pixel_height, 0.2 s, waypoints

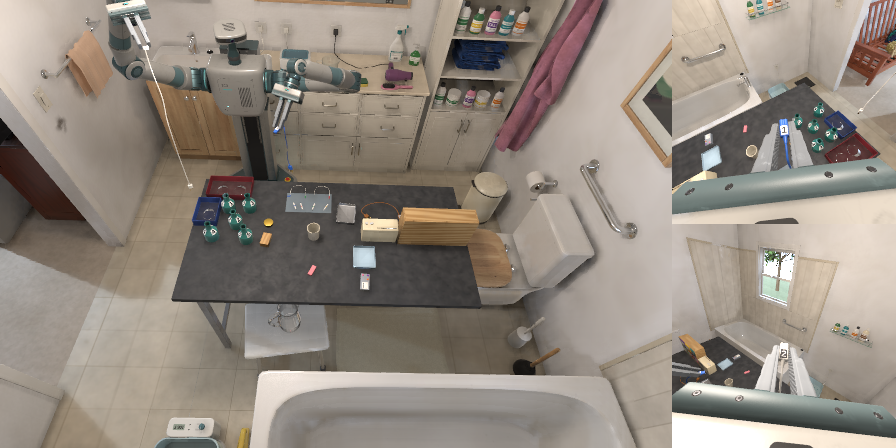R -636 688 1256, 48 34 -80, -86 0 -52, 17. L -208 1053 1291, -31 67 -68, -91 0 41, 17. Base. Camera 1592, 3 81 59, 100 -4 0

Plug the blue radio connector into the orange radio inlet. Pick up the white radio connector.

R143042905500500500483 L277125540500501500483 B500555499
